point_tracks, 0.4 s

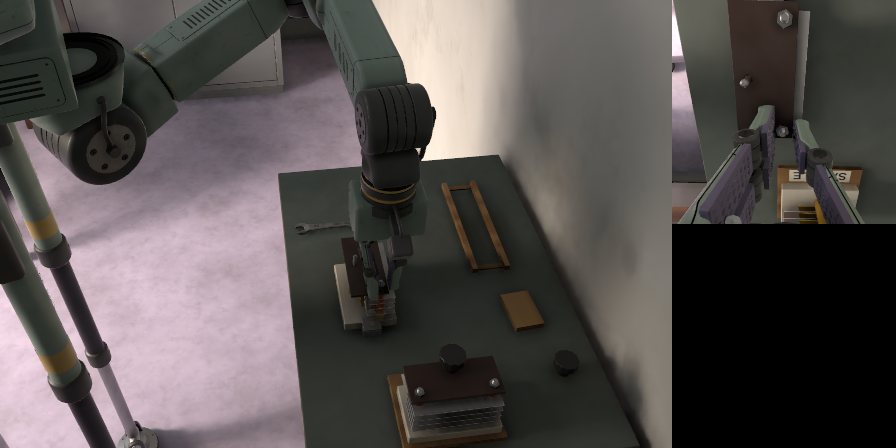R 60 69 891, 0 73 69, 99 -10 10, 16. Base. Camera 1528, -1 -73 -69
0: (386.0, 207.1, 0.809)
1: (367.8, 277.7, 0.889)
2: (395.2, 274.7, 0.893)
base: (0.000, 0.000, 0.000)

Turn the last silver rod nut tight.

0: (384.4, 206.1, 0.809)
1: (375.0, 284.9, 0.879)
2: (385.8, 266.3, 0.903)
